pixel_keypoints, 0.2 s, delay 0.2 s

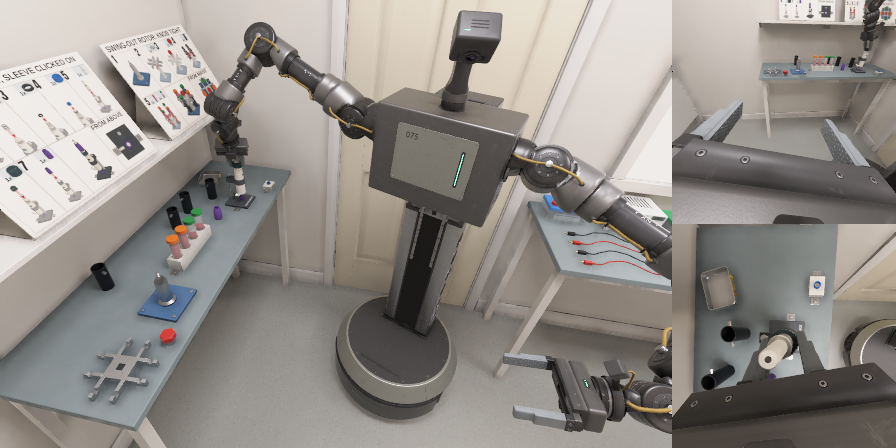R -384 -237 1336, -7 46 89, 100 -2 8, 35. L 326 291 627, -95 -3 30, 29 -40 87, 110. Base. Camera 828, 4 -79 -61

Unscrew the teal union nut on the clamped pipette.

R406373516397411492405405510 L753753500670696501682782501 B500500500
